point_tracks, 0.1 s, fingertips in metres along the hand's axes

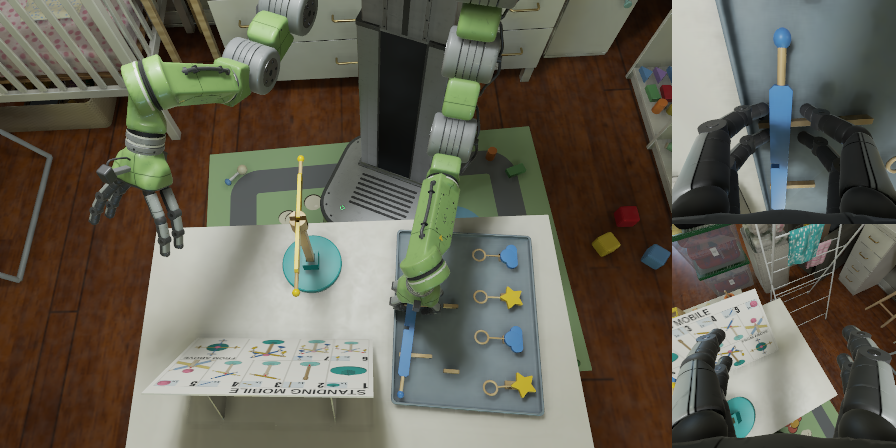R -346 10 875, -25 88 41, -91 -36 23, 126, tips 18 -74 147, 18 74 147, -18 74 147, -18 -74 147. L 186 185 1197, 6 40 92, 98 13 -13, 34, tips 19 25 146, 18 -25 146, -18 -25 146, -18 25 146. Base. Camera 1201, -7 -40 -91
0: (142.0, 164.4, 0.826)
1: (170.7, 244.1, 0.858)
2: (101.8, 213.6, 0.891)
3 thumb: (0.018, -0.074, 0.147)
4 index: (0.018, 0.074, 0.147)
5 middle: (-0.018, 0.074, 0.147)
6 ring: (-0.018, -0.074, 0.147)
10: (417.8, 286.7, 1.087)
11: (424.8, 302.6, 1.193)
12: (402.1, 299.2, 1.200)
13 thumb: (0.019, 0.025, 0.146)
14 index: (0.018, -0.025, 0.146)
15 middle: (-0.018, -0.025, 0.146)
16 ring: (-0.018, 0.025, 0.146)
base: (0.000, 0.000, 0.000)

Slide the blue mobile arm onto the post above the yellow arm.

0: (142.0, 164.6, 0.827)
1: (170.6, 244.2, 0.859)
2: (101.8, 213.8, 0.892)
10: (417.5, 286.8, 1.086)
11: (423.4, 302.5, 1.193)
12: (403.1, 299.4, 1.199)
13 thumb: (0.019, 0.022, 0.146)
14 index: (0.018, -0.021, 0.147)
15 middle: (-0.018, -0.022, 0.146)
16 ring: (-0.018, 0.022, 0.146)
